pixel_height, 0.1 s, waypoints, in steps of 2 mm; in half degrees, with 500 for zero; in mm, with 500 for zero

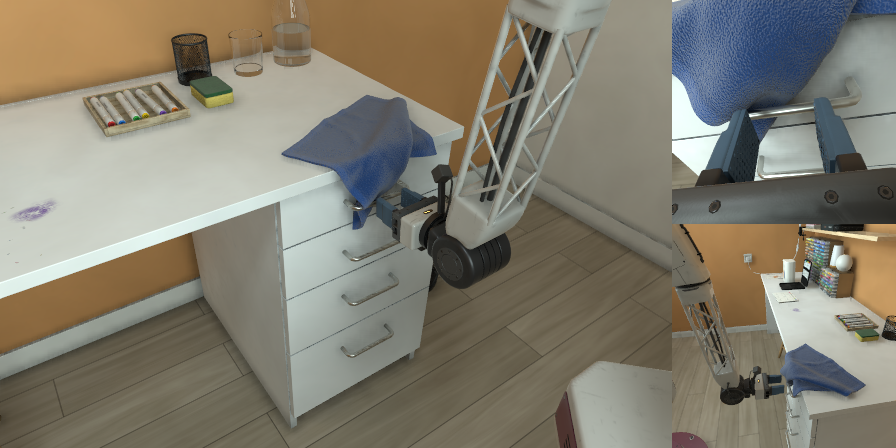R 113 541 794, -57 6 82, 82 -1 57, 49. Camera 1210, 0 59 80, 100 -1 0

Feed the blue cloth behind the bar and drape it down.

R391217320501501501532
